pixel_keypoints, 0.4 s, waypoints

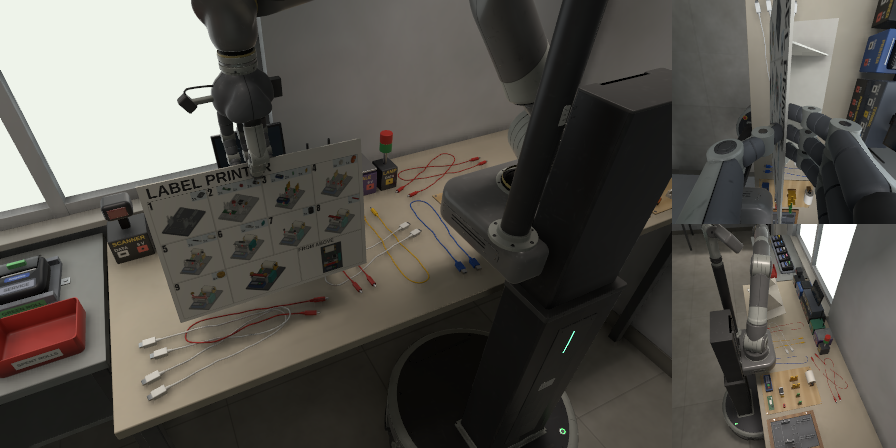R -149 -108 792, 2 77 63, -40 -57 71, 0, tips 0 -12 175, 30 8 177, 0 8 177, -30 9 177. Base. Camera 816, -2 -78 -63

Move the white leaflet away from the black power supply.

R437363499446457496442446501t500522488i500491496m500489495r500489495 B501500500
